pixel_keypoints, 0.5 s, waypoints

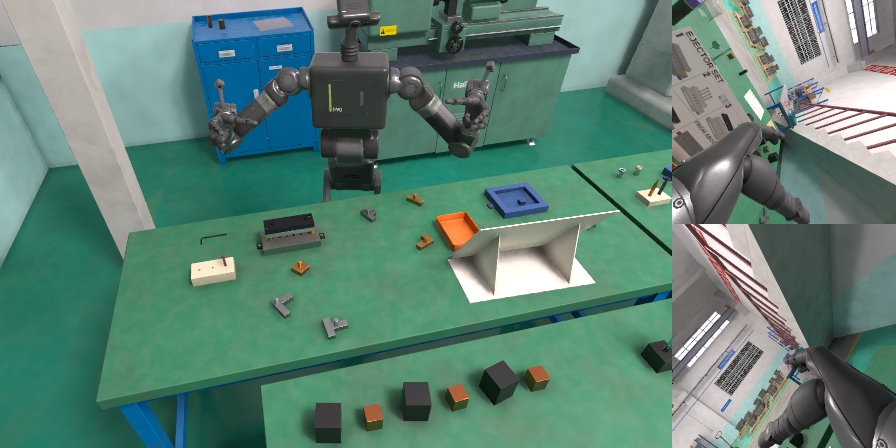R -277 -267 1250, 77 29 -57, -64 43 -64, 96, tips 15 -12 123, 21 106 124, 4 106 125, -13 107 122, -28 104 102. L 376 -333 1327, -81 27 -53, -54 -69 48, 96, tips 15 12 123, 23 -106 124, 6 -106 125, -10 -40 66, -21 -39 60. Base. Camera 1081, -2 -76 -65

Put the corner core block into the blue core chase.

R376347500417349500385366500 L649325500611316500637349500t500500500i499500500m500500500r500500501l500500500 B511455417
